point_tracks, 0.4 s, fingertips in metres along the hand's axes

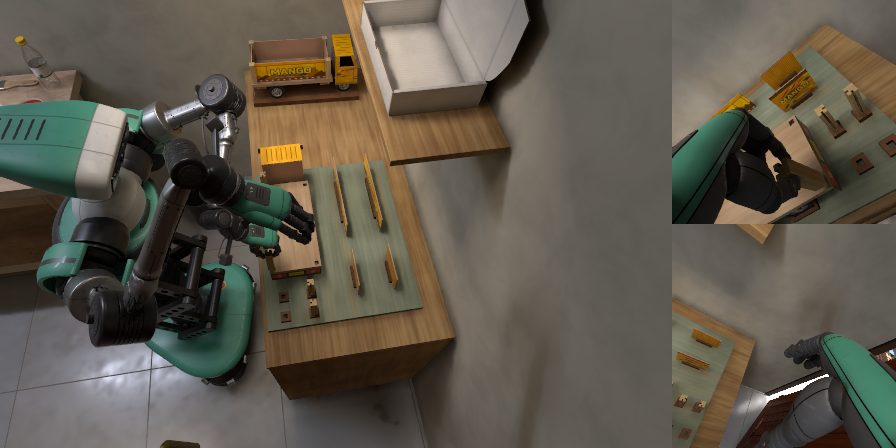R -111 1 746, -2 50 87, 100 2 2, 96, tips 15 -12 123, 21 106 124, 4 106 125, -13 107 122, -28 104 102. L -194 89 1168, -1 51 86, -99 12 -8, 7, tips 15 -31 124, 15 -61 125, 7 -45 62, -10 -43 56, -22 -42 51. Base. Camera 1275, 2 -50 -87
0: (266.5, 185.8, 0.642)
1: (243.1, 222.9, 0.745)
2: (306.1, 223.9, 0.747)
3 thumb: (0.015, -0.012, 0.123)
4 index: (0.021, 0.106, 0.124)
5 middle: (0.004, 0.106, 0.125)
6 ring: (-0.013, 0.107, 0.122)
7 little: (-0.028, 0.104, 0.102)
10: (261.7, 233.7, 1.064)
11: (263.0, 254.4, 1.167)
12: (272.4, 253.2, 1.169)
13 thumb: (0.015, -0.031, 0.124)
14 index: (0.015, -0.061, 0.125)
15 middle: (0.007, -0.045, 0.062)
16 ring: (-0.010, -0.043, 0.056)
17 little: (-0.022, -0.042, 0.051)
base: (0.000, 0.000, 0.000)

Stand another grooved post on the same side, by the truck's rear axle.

0: (266.3, 185.6, 0.642)
1: (243.0, 222.8, 0.745)
2: (306.0, 223.7, 0.747)
10: (262.1, 235.4, 1.070)
11: (264.3, 255.5, 1.173)
12: (271.2, 254.6, 1.174)
13 thumb: (0.016, -0.042, 0.121)
14 index: (0.017, -0.051, 0.122)
17 little: (-0.021, -0.041, 0.051)
